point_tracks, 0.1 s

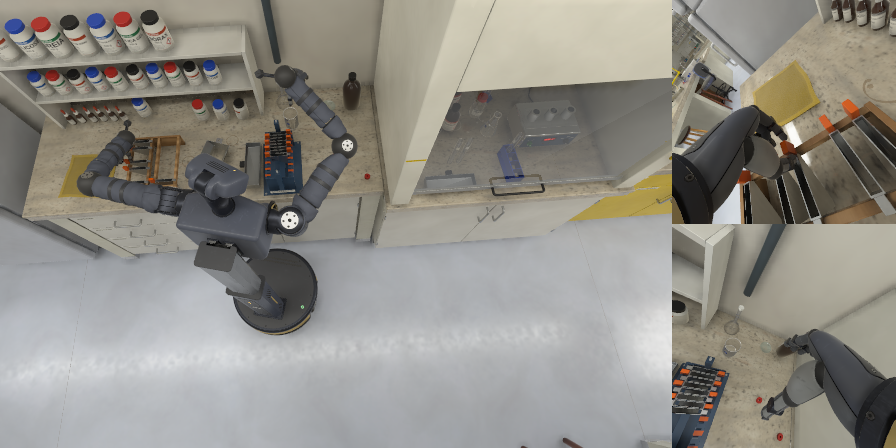R -168 -530 1500, 1 36 93, 18 -92 35, 96, tips 15 -12 123, 21 106 124, 4 106 125, -13 107 122, -28 104 102. L -1018 -308 1823, 1 36 93, 100 -7 2, 14, tips 15 -27 124, 15 -68 125, 7 -43 74, -10 -40 66, -22 -39 60. Base. Camera 1690, -1 -36 -93
0: (289.2, 67.6, 1.388)
1: (289.7, 101.7, 1.479)
2: (296.0, 78.5, 1.520)
3: (0.015, -0.012, 0.123)
4: (0.021, 0.106, 0.124)
5: (0.004, 0.106, 0.125)
6: (-0.013, 0.107, 0.122)
7: (-0.028, 0.104, 0.102)
10: (111.0, 145.8, 1.711)
11: (128.5, 159.1, 1.823)
12: (121.4, 159.6, 1.823)
13: (0.015, -0.027, 0.124)
14: (0.015, -0.068, 0.125)
15: (0.007, -0.043, 0.074)
16: (-0.010, -0.040, 0.066)
17: (-0.022, -0.039, 0.060)
base: (0.000, 0.000, 0.000)

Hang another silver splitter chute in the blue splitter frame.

0: (289.4, 67.7, 1.387)
1: (289.8, 101.8, 1.479)
2: (296.1, 78.6, 1.520)
10: (111.2, 146.0, 1.712)
11: (128.2, 159.3, 1.825)
12: (122.1, 159.7, 1.824)
13: (0.015, -0.030, 0.124)
14: (0.015, -0.063, 0.125)
16: (-0.010, -0.040, 0.065)
17: (-0.021, -0.039, 0.059)
